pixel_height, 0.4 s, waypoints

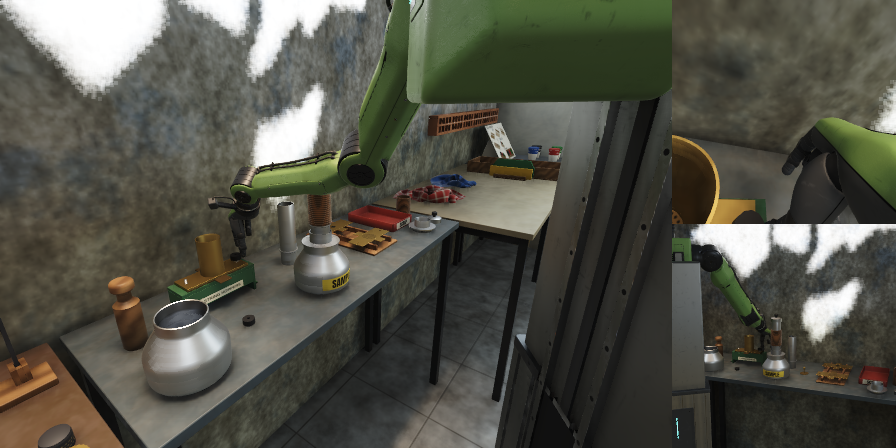R -268 375 866, -5 100 1, -41 -2 91, 35, tips 13 12 125, 15 80 126, 7 44 74, -10 40 66. Base. Camera 480, -1 34 94, 100 2 0

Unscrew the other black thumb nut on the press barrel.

R242248106500500501496t503503500i500500500m500500500r500500500 B500500500
